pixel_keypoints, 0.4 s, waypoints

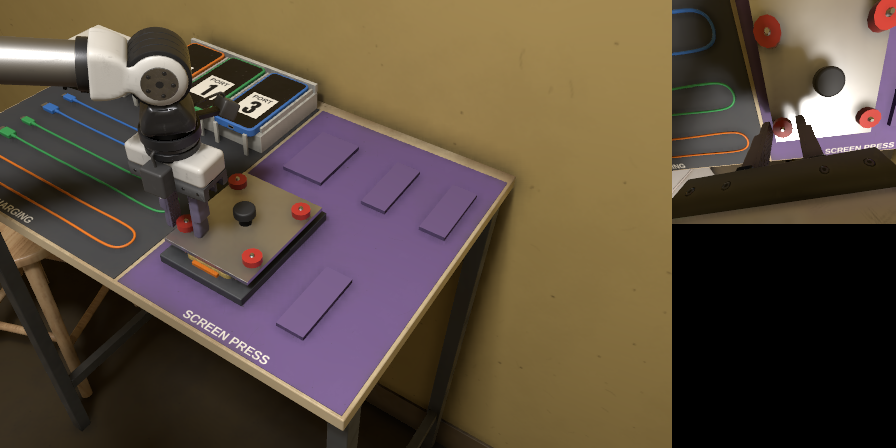R -192 -4 821, -3 72 69, 89 34 -31, 33. Base. Camera 1471, 3 -72 -69

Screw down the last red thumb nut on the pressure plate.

R338383499332504477370484522 B499500500
